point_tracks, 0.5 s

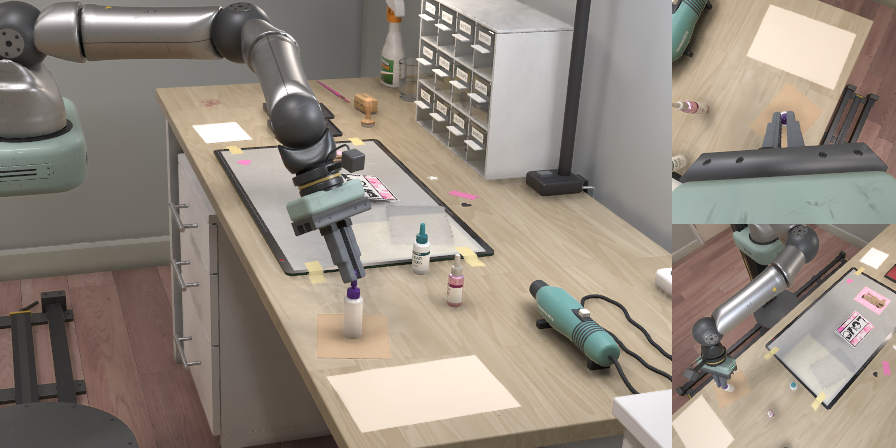R 23 67 1557, 34 94 1, -69 26 -67, 7. Camera 742, 2 -93 -38
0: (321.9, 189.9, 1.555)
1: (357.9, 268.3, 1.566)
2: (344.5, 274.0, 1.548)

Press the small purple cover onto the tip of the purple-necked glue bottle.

0: (321.7, 197.0, 1.559)
1: (355.9, 276.0, 1.567)
2: (346.0, 280.2, 1.554)
